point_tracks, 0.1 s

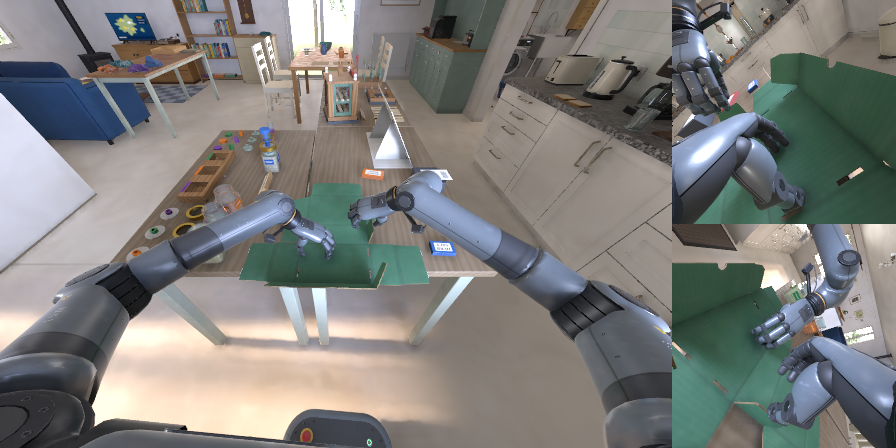R 95 -2 697, -1 36 93, -100 -4 0, 42, tips 16 18 124, 26 76 125, 6 76 125, -15 76 121. L -67 94 725, 1 70 72, -100 -1 2, 63, tips 17 -6 123, 27 -85 125, 6 -86 124, -16 -86 121. Base. Head 4 45. Camera 1420, 0 -70 -71
0: (371.8, 205.5, 0.585)
1: (375.4, 222.6, 0.697)
2: (355.6, 221.9, 0.697)
3: (0.016, 0.018, 0.124)
4: (0.026, 0.076, 0.125)
5: (0.006, 0.076, 0.125)
6: (-0.015, 0.076, 0.121)
10: (311.3, 226.4, 0.639)
11: (301.5, 251.8, 0.726)
12: (327.2, 252.0, 0.725)
13: (0.017, -0.006, 0.123)
14: (0.027, -0.085, 0.125)
15: (0.006, -0.086, 0.124)
16: (-0.016, -0.086, 0.121)
base: (0.000, 0.000, 0.000)
head: (0.069, 0.792)

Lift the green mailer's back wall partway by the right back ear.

0: (372.2, 205.3, 0.587)
1: (375.6, 222.6, 0.699)
2: (355.8, 222.0, 0.698)
3: (0.016, 0.017, 0.124)
4: (0.026, 0.075, 0.125)
10: (311.1, 227.4, 0.643)
11: (301.9, 252.6, 0.729)
12: (326.6, 252.7, 0.728)
13: (0.017, -0.008, 0.123)
head: (0.067, 0.794)
